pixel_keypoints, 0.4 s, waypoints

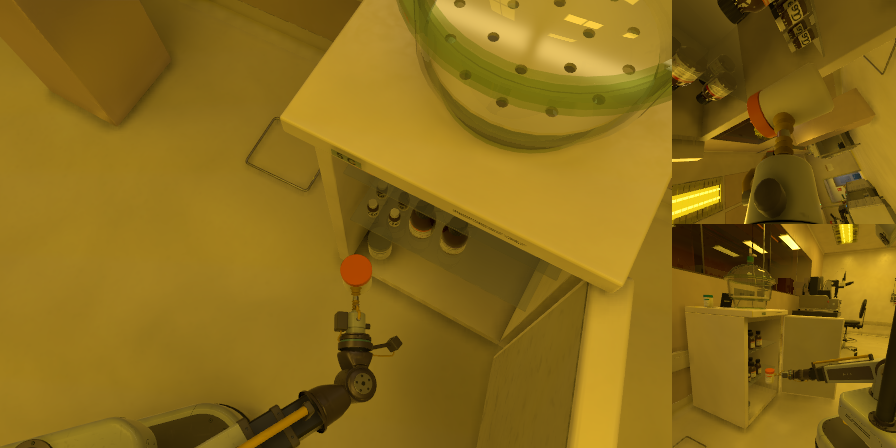R 41 132 1167, 2 -93 37, -23 35 91, 0. Camera 1527, -8 -37 -93

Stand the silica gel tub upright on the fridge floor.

R545678611548599608546601606
